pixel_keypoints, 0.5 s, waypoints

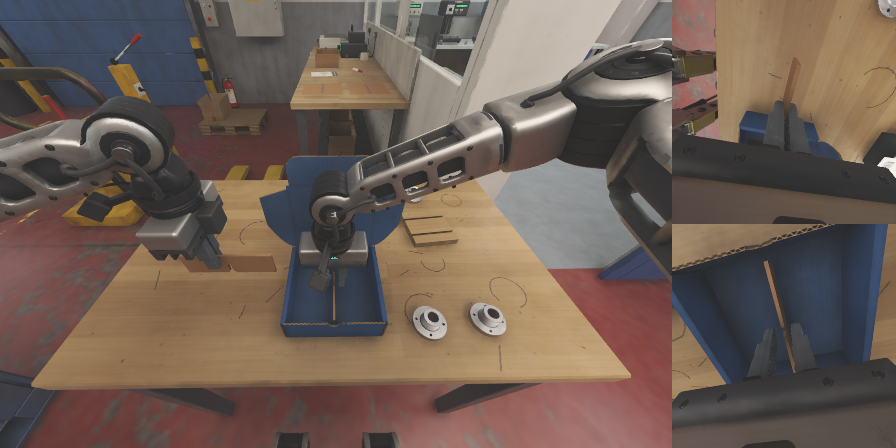R -4 113 454, 0 71 71, -100 1 -1, 19. L -203 59 373, 0 71 71, -1 -71 71, 3. Base. Head 0 45. Camera 466, 0 -71 -71

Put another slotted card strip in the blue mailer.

R544519384555583407515583406 L360472499393547497389560507 B500500500 E503498
